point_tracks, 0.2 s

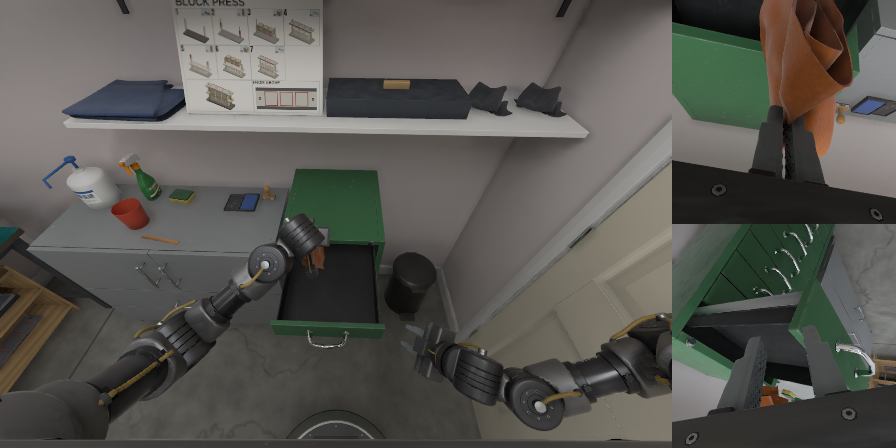R 190 292 665, -34 7 94, -37 91 -20, 32. L -72 34 728, -1 4 100, -100 -5 -1, 5. Base. Head 0 48. Camera 1637, 0 -67 -74
0: (441.5, 354.5, 0.553)
1: (411.0, 325.7, 0.671)
2: (404.9, 345.6, 0.660)
10: (305.1, 235.1, 0.608)
11: (305.2, 234.6, 0.728)
12: (313.9, 235.0, 0.728)
base: (0.000, 0.000, 0.000)
head: (0.001, 0.839)

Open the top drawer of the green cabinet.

0: (450.8, 348.8, 0.557)
1: (421.8, 319.0, 0.676)
2: (414.4, 337.8, 0.669)
10: (320.2, 232.4, 0.617)
11: (317.7, 234.6, 0.736)
12: (327.0, 235.0, 0.736)
